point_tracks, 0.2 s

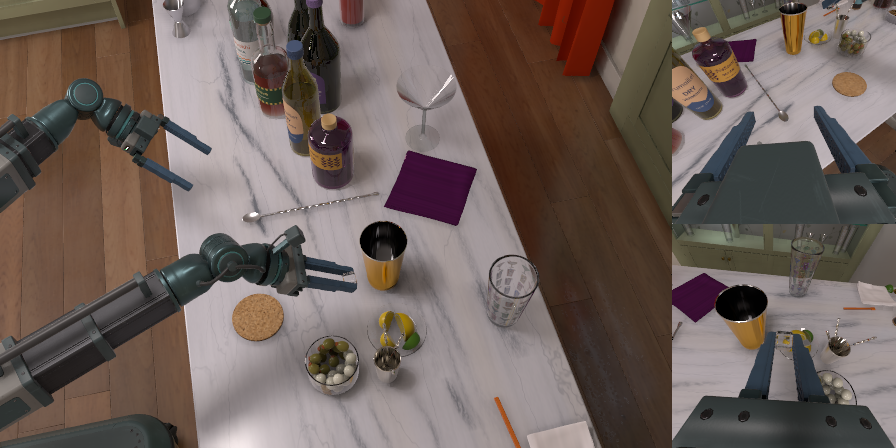R 20 97 1351, 83 18 53, 17 82 -55, 22. L -272 -111 1496, 81 50 30, -31 81 -50, 80. Camera 1343, -5 -54 -84
0: (287.1, 267.8, 1.288)
1: (344.2, 268.1, 1.362)
2: (348.4, 288.5, 1.339)
10: (139.4, 132.6, 1.460)
11: (183.9, 186.0, 1.471)
12: (204.6, 146.2, 1.521)

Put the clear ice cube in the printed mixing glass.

0: (316.0, 266.7, 1.282)
1: (373.7, 267.6, 1.352)
2: (377.7, 285.7, 1.332)
10: (139.4, 132.7, 1.460)
11: (184.0, 186.0, 1.471)
12: (204.7, 146.2, 1.521)
